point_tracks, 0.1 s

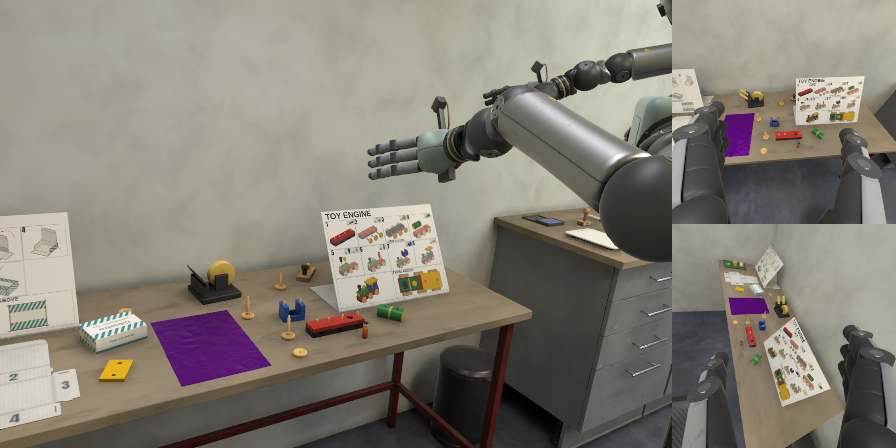R 441 -294 1389, -91 40 13, -16 -61 77, 126, tips 0 -75 145, 23 74 147, 0 74 147, -23 74 147. L 141 -113 1011, -43 12 90, 90 2 43, 126, tips 0 76 145, 23 -74 147, 0 -74 147, -23 -74 147. Base. Camera 669, 7 -96 -28
0: (543.5, 93.5, 1.373)
1: (511.8, 125.7, 1.332)
2: (489.6, 100.9, 1.445)
3: (0.000, -0.075, 0.145)
4: (0.023, 0.074, 0.147)
5: (0.000, 0.074, 0.147)
6: (-0.023, 0.074, 0.147)
10: (445.7, 149.4, 0.904)
11: (438.2, 167.1, 1.042)
12: (374.7, 161.9, 0.980)
13: (0.000, 0.076, 0.145)
14: (0.023, -0.074, 0.147)
15: (0.000, -0.074, 0.147)
16: (-0.023, -0.074, 0.147)
base: (0.000, 0.000, 0.000)

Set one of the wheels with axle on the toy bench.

0: (543.0, 93.5, 1.374)
1: (511.3, 125.7, 1.333)
2: (489.2, 101.0, 1.446)
10: (445.1, 149.5, 0.904)
11: (437.6, 167.2, 1.043)
12: (374.1, 162.0, 0.980)
base: (0.050, 0.041, -0.083)
